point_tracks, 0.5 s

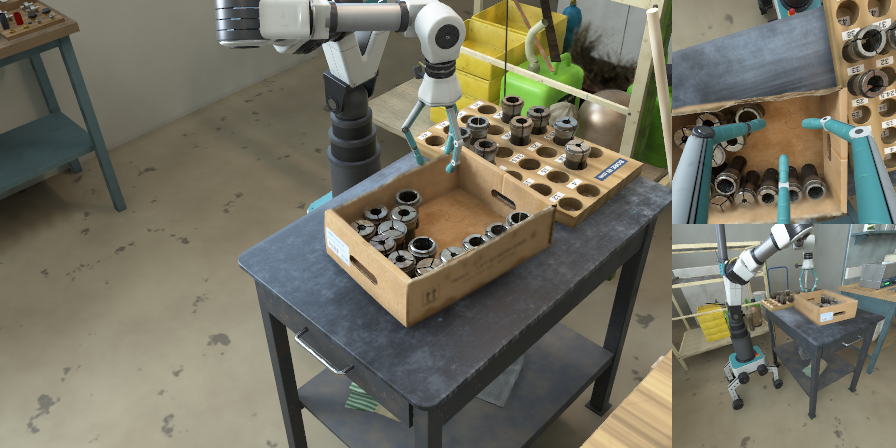R 220 -139 1485, 9 77 63, 99 -3 -10, 63, tips 0 -38 200, 33 19 199, -33 19 199. Base. Camera 1771, -8 -78 -62
0: (438.8, 108.4, 1.410)
1: (418.6, 158.6, 1.489)
2: (458.2, 157.1, 1.481)
3: (0.000, -0.038, 0.200)
4: (0.033, 0.019, 0.199)
5: (-0.033, 0.019, 0.199)
base: (0.000, 0.000, 0.000)

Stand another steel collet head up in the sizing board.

0: (405.0, 128.8, 1.409)
1: (386.3, 178.4, 1.487)
2: (425.6, 176.3, 1.482)
